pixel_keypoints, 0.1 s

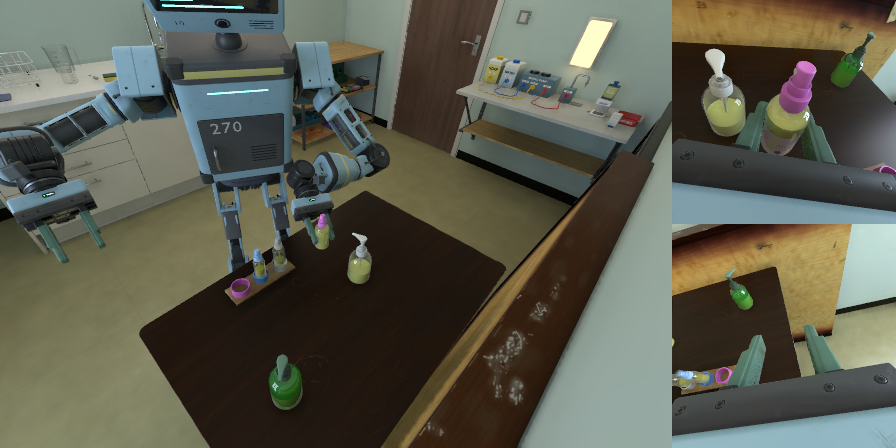R -467 45 575, 54 84 -6, -72 42 -55, 47. L -35 36 859, 34 87 -36, -92 22 -33, 38. Base. Camera 1545, 4 -76 -65

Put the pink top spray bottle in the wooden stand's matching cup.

R215455500267524500224549500 L455461453459522451477515449 B500500500
